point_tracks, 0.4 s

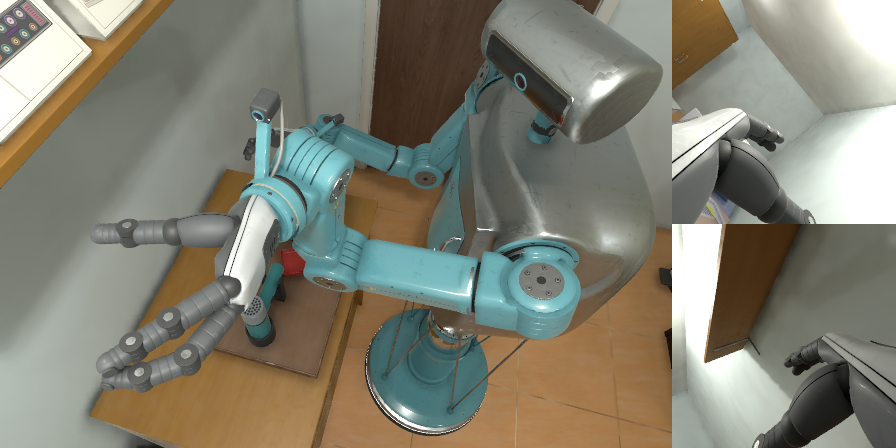R -131 -135 940, -8 75 -66, -90 -34 -27, 96, tips 15 -12 123, 21 106 124, 4 106 125. L -159 48 306, -91 21 -35, -40 -69 60, 96, tips 15 12 123, 21 -106 124, 4 -106 125. Base. Camera 1107, 0 -57 -82
0: (284.1, 128.0, 1.019)
1: (299.8, 170.9, 0.955)
2: (249.8, 151.1, 0.925)
3: (0.015, -0.012, 0.123)
4: (0.021, 0.106, 0.124)
5: (0.004, 0.106, 0.125)
10: (274.1, 251.0, 0.348)
11: (105.9, 233.1, 0.341)
12: (119.6, 363.5, 0.271)
13: (0.015, 0.012, 0.123)
14: (0.021, -0.106, 0.124)
15: (0.004, -0.106, 0.125)
base: (0.000, 0.000, 0.000)

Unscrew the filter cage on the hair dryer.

0: (284.9, 127.5, 1.019)
1: (300.6, 170.3, 0.956)
2: (250.7, 150.4, 0.925)
10: (277.2, 248.6, 0.348)
11: (108.9, 230.5, 0.341)
12: (123.5, 360.2, 0.271)
base: (0.014, 0.008, 0.002)
